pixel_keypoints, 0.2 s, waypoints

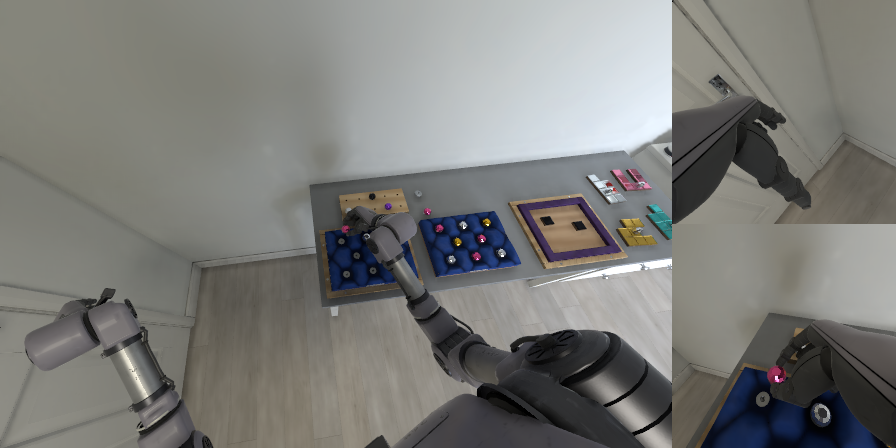R 42 13 800, -53 48 70, -9 -85 52, 12, tips 14 27 124, 22 65 126, 5 44 67, -12 41 59, -27 39 54. L -581 225 596, -5 32 94, 97 25 -3, 96, tips 15 12 123, 26 -105 124, 5 -106 125, -16 -106 122, -40 -102 103. Base. Camera 802, 0 -45 -89

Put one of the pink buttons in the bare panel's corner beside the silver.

R533477500512508504511500496t502505499i500496499m500500500r500500500l500500500 L225632500t500500500
